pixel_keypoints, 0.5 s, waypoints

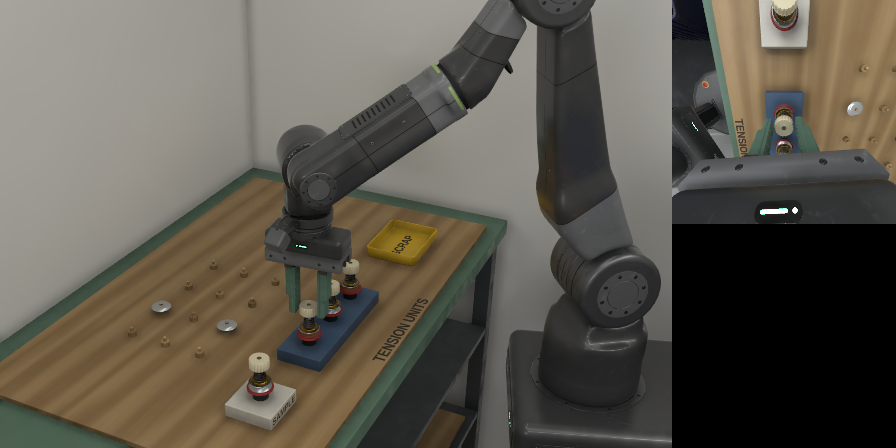R -38 115 1285, 0 89 45, -94 -16 31, 32. Camera 780, 0 -89 -46

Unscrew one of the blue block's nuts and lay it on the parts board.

R471507500483621502461616497
